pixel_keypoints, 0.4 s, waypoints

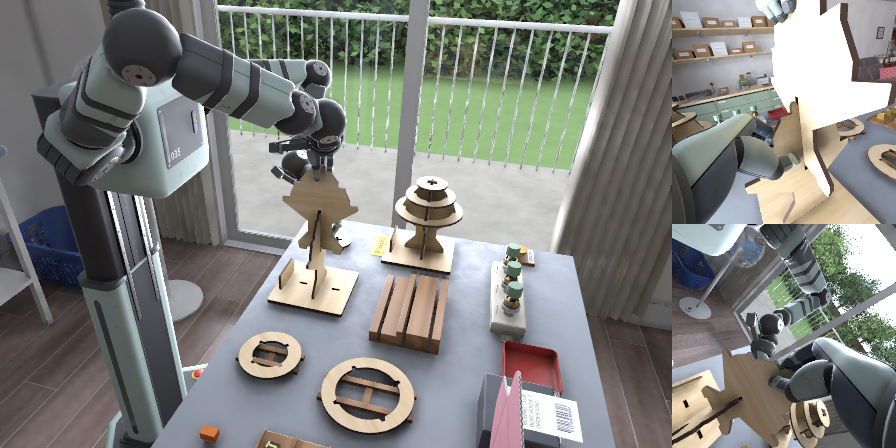R -37 -99 978, -2 75 66, -4 -66 75, 0, tips 14 34 103, 17 49 106, 4 45 105, -11 41 102. L -29 21 1074, -10 96 -26, -92 1 40, 0, tips 14 -32 103, 19 -46 107, 4 -44 104, -10 -41 102. Base. Camera 710, 1 -86 -51

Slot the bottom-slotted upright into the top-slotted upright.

R480354506481436506480428505t498519491i500489496m500494497r501497499 L492440502483516501489516504t497484493i498510497m501503498r500503499
